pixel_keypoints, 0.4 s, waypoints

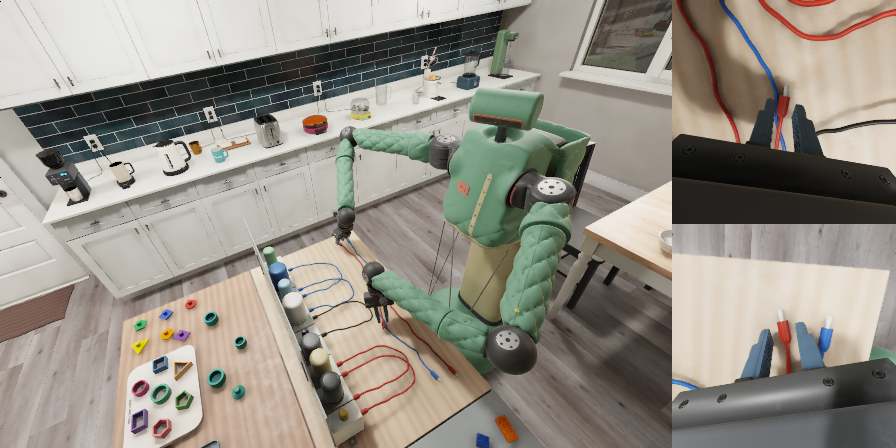R 21 89 1630, -14 59 79, 71 -50 50, 29. L 187 379 1216, 21 93 30, -97 18 14, 22. Base. Camera 1120, -10 -78 -62

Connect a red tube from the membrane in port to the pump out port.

R506508508500531508506524507 L539608514541647513551644513 B500500500
